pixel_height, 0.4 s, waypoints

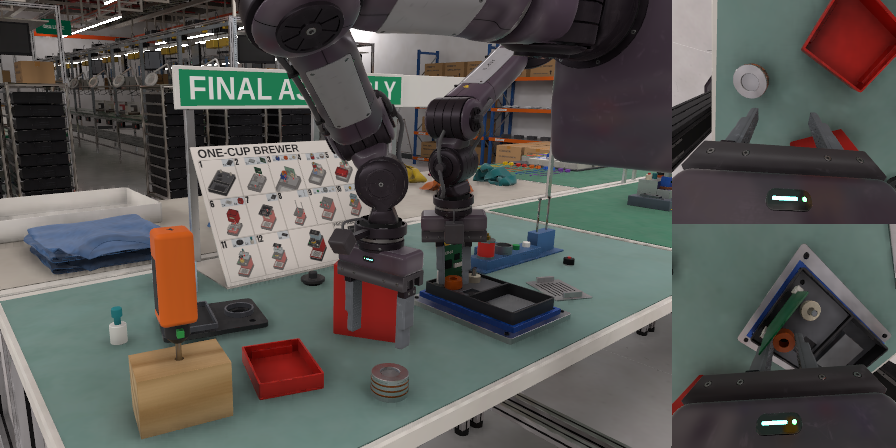R 216 320 945, 7 100 6, 98 -6 -17, 30. L 60 315 701, 0 100 0, -74 0 67, 73. Base. Camera 374, 0 23 97, 100 -1 0

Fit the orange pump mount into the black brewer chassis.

R451278049494500507492 L376329058 B500500500
